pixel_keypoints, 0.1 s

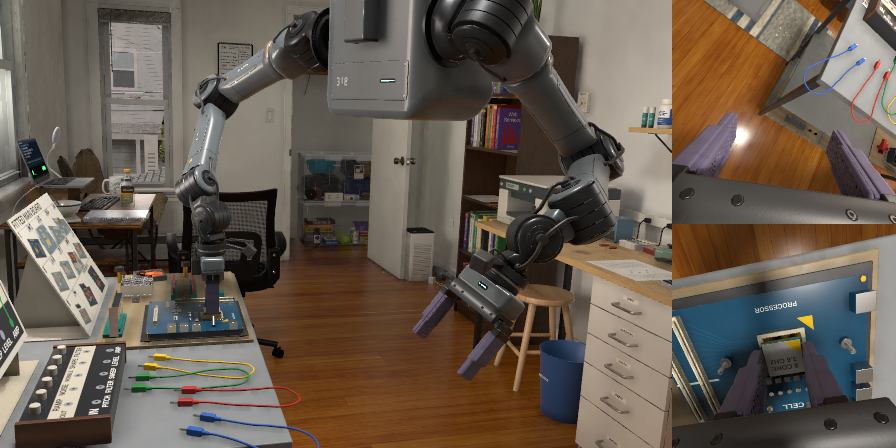R -288 189 1465, -3 98 18, 25 18 -95, 39. L 160 184 930, -62 79 4, -50 -44 74, 94. Camera 517, 3 -98 -18

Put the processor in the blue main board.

R376547500375617497377627504 L658590500
